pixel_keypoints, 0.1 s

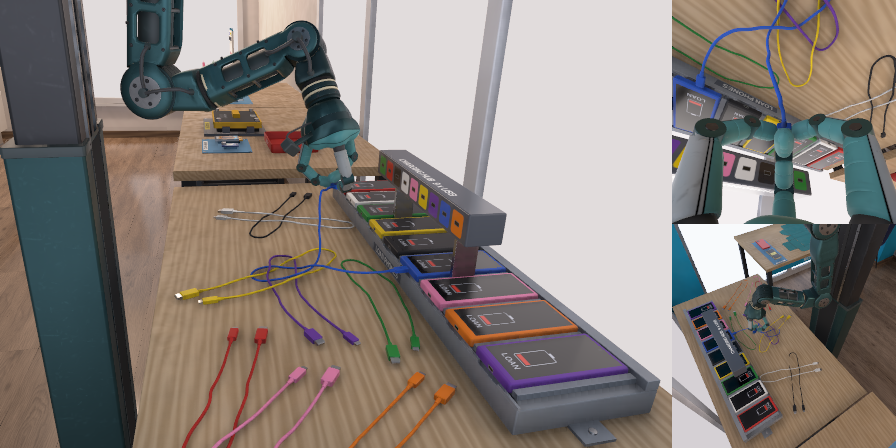R 6 -67 906, 16 81 56, -32 -49 81, 14, tips 0 -17 136, 16 9 136, 10 -6 122. Base. Camera 412, 4 -93 -36

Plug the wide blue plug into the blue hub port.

R504346444518451448517442438t500520484i475485476m503498498 B500500500
